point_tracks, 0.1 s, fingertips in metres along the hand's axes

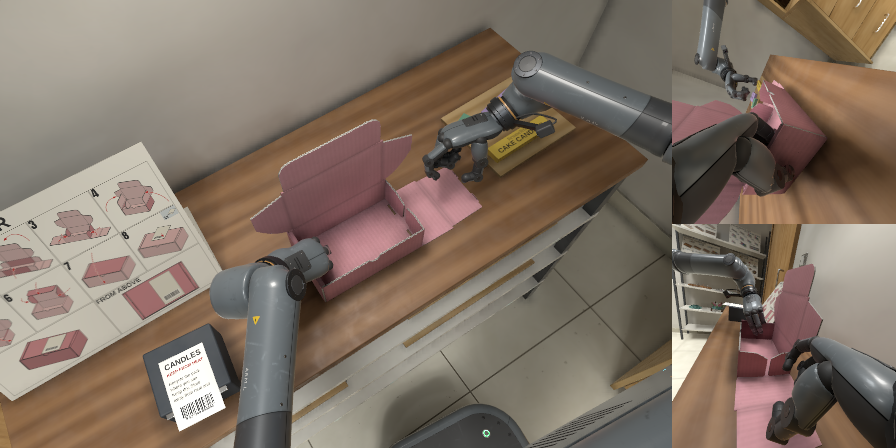R 213 -85 925, -18 81 56, -98 -13 -13, 28, tips 18 16 108, 27 77 109, 6 44 75, -13 40 67. L -51 80 897, -8 9 99, -87 47 -12, 3, tips 17 -37 122, 24 -57 123, 6 -57 123, -13 -42 57. Base. Camera 858, -7 -47 -88
0: (468.6, 119.6, 0.859)
1: (459.5, 180.2, 0.928)
2: (435.3, 176.6, 0.922)
3 thumb: (0.018, 0.016, 0.108)
4 index: (0.027, 0.077, 0.109)
5 middle: (0.006, 0.044, 0.075)
6 ring: (-0.013, 0.040, 0.067)
10: (309.5, 266.3, 0.778)
11: (301.8, 269.6, 0.896)
12: (313.0, 263.4, 0.899)
13 thumb: (0.017, -0.037, 0.122)
14 index: (0.024, -0.057, 0.123)
15 middle: (0.006, -0.057, 0.123)
16 ring: (-0.013, -0.042, 0.057)
base: (0.000, 0.000, 0.000)

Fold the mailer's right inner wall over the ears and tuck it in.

0: (468.1, 120.2, 0.853)
1: (461.2, 177.0, 0.933)
2: (437.3, 176.3, 0.925)
3 thumb: (0.018, 0.015, 0.108)
4 index: (0.026, 0.077, 0.109)
10: (309.5, 267.1, 0.785)
11: (302.9, 270.3, 0.903)
12: (312.4, 265.1, 0.905)
13 thumb: (0.020, -0.060, 0.112)
14 index: (0.023, -0.047, 0.119)
15 middle: (0.006, -0.045, 0.118)
16 ring: (-0.013, -0.041, 0.057)
